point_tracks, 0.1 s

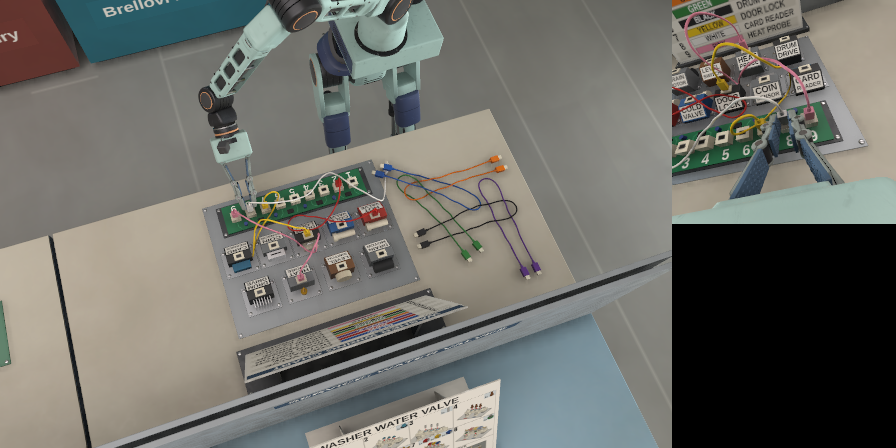R -237 -63 1614, 24 92 32, -94 30 -16, 15. Base. Camera 1550, 3 -37 -93
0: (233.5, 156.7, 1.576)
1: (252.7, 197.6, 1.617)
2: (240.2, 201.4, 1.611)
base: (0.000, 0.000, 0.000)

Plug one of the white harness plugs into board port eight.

0: (234.2, 157.1, 1.577)
1: (250.7, 198.7, 1.617)
2: (243.5, 200.9, 1.614)
